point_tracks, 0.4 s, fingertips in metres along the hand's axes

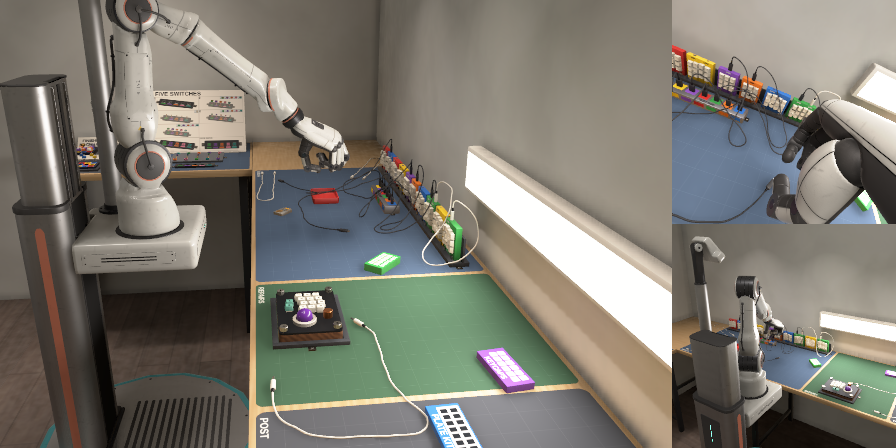R -32 -151 1783, 3 84 55, 100 -4 0, 8, tips 24 45 155, 25 87 157, 9 61 106, -14 57 94, -30 56 84. Base. Camera 659, 1 -94 -35
0: (322.3, 135.1, 1.718)
1: (319.5, 172.3, 1.783)
2: (328.8, 171.9, 1.783)
3 thumb: (0.024, 0.045, 0.155)
4 index: (0.025, 0.087, 0.157)
5 middle: (0.009, 0.061, 0.106)
6 ring: (-0.014, 0.057, 0.094)
7 little: (-0.030, 0.056, 0.084)
base: (0.000, 0.000, 0.000)

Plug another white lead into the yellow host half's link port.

0: (324.8, 139.2, 1.628)
1: (327.0, 178.3, 1.693)
2: (336.5, 176.9, 1.692)
4 index: (0.024, 0.087, 0.157)
5 middle: (0.008, 0.061, 0.106)
7 little: (-0.030, 0.056, 0.085)
